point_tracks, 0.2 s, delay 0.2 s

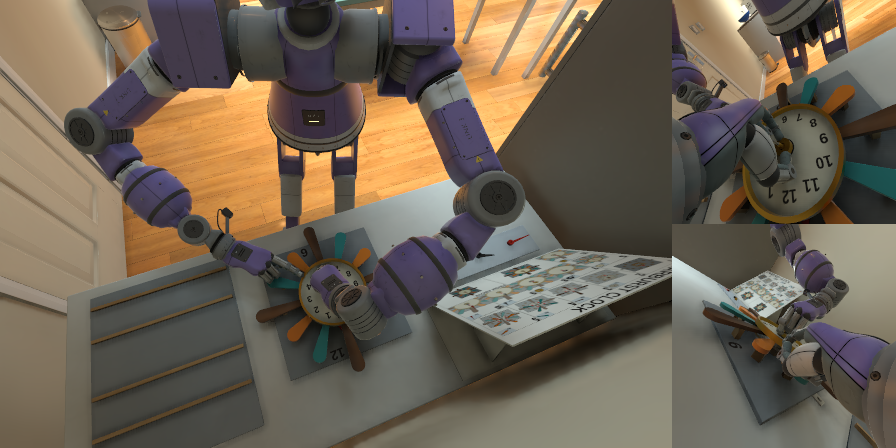R -143 128 800, 45 60 66, 79 7 -61, 0, tips 33 78 95, 29 111 122, 5 40 64, -10 37 58. L -10 161 763, -3 48 88, 57 73 -37, 11, tips 18 -28 106, 17 -65 108, 6 -45 63, -10 -42 56. Base. Camera 785, 3 -48 -88
0: (247.8, 247.8, 0.721)
1: (275.4, 273.4, 0.806)
2: (280.8, 274.8, 0.794)
3: (0.033, 0.078, 0.095)
4: (0.029, 0.111, 0.122)
5: (0.005, 0.040, 0.064)
6: (-0.010, 0.037, 0.058)
10: (332.3, 273.3, 0.658)
11: (334.7, 295.6, 0.757)
12: (327.2, 285.0, 0.769)
13: (0.018, -0.028, 0.106)
14: (0.017, -0.065, 0.108)
15: (0.006, -0.045, 0.063)
16: (-0.010, -0.042, 0.056)
base: (0.000, 0.000, 0.000)

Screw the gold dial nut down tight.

0: (250.9, 249.3, 0.723)
1: (277.0, 274.6, 0.810)
2: (282.5, 276.1, 0.798)
4: (0.028, 0.114, 0.119)
10: (332.7, 273.0, 0.659)
11: (330.4, 293.9, 0.760)
12: (332.6, 286.0, 0.770)
13: (0.017, -0.038, 0.101)
14: (0.020, -0.052, 0.101)
15: (0.006, -0.045, 0.062)
16: (-0.010, -0.043, 0.056)
